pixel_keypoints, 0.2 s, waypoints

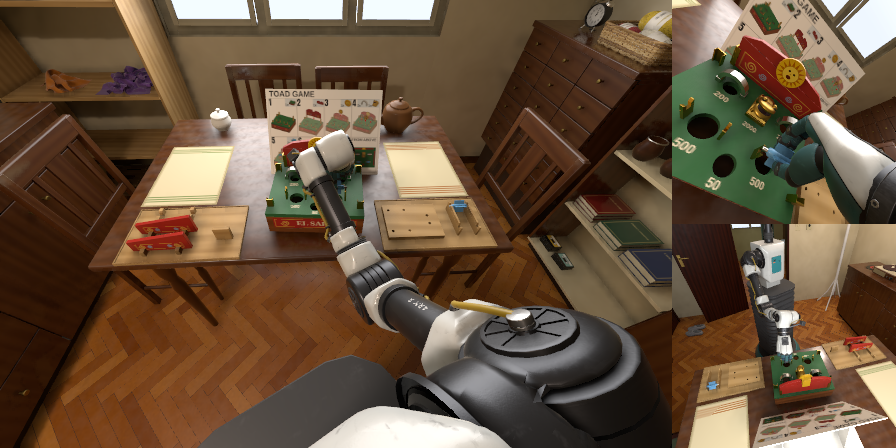R -2 -117 800, 4 64 77, 4 -77 64, 11, tips 15 31 124, 25 57 125, 6 57 125, -10 43 56, -22 42 51. Base. Head -30 48. Camera 684, 2 -64 -77

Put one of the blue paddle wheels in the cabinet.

R496393505498445509499439500t503513496i498490497m500497499r500500500l501499501 B500500500 E501500
